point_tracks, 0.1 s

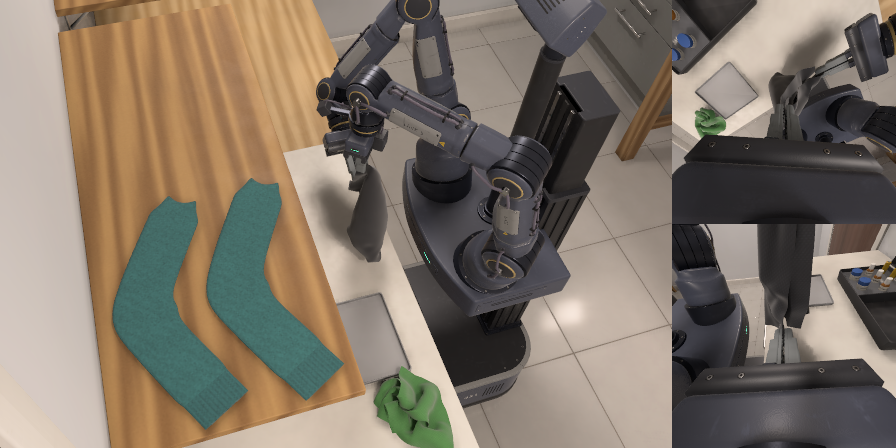R 52 -111 1676, 26 96 -13, -95 23 -19, 2. L 56 -127 1478, -3 57 82, 37 -76 54, 3. Base. Camera 1466, 3 -57 -82
0: (343.8, 130.6, 1.692)
1: (360.9, 176.1, 1.678)
2: (352.4, 178.1, 1.674)
10: (364.5, 125.3, 1.380)
11: (362.9, 160.0, 1.484)
12: (359.1, 167.6, 1.472)
base: (0.000, 0.000, 0.000)

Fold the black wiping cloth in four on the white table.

0: (342.5, 125.0, 1.682)
1: (359.0, 171.5, 1.678)
2: (351.1, 173.4, 1.674)
10: (365.2, 127.0, 1.381)
11: (362.9, 160.9, 1.486)
12: (360.4, 169.7, 1.472)
